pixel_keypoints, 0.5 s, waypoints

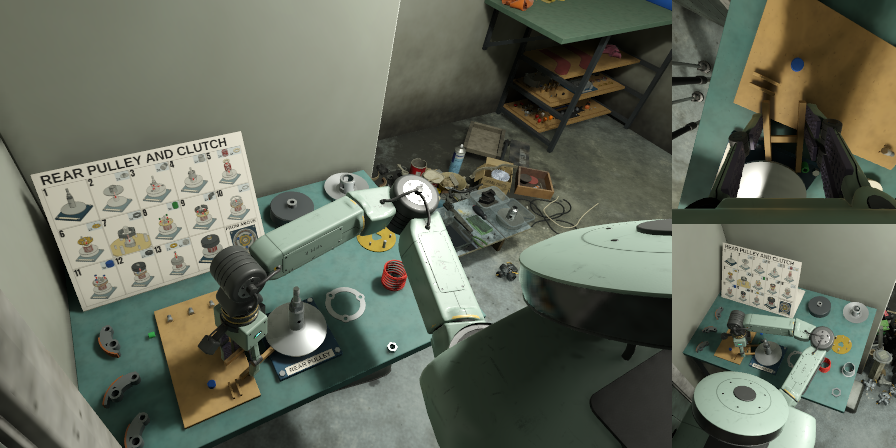R -182 261 870, -11 74 66, -78 -48 40, 51. Base. Camera 1699, 7 -70 -71

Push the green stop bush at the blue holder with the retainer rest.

R394659478407728482385699479 B500500500
